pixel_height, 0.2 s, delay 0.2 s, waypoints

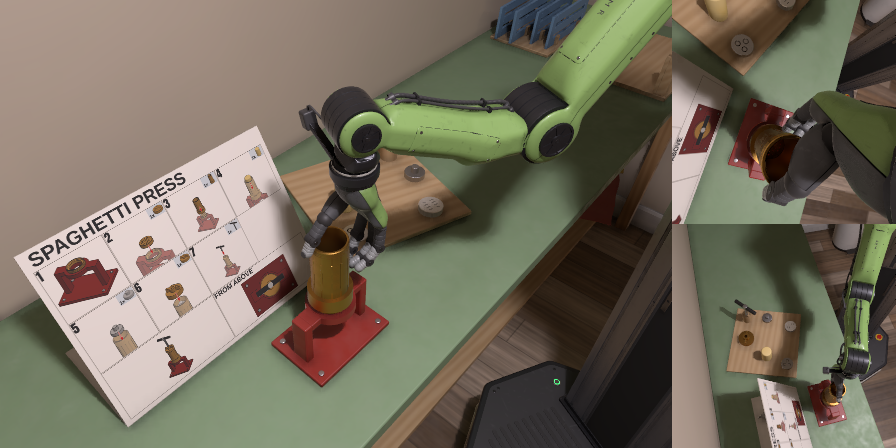R -13 590 569, -50 81 -32, 69 59 42, 72, tips 14 6 125, 20 95 127, 2 91 125, -12 91 122. Base. Camera 796, 0 68 73, 100 1 0

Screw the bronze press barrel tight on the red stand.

R329252203499500502505t499496500i500504499m500504500r500504500 B500500500
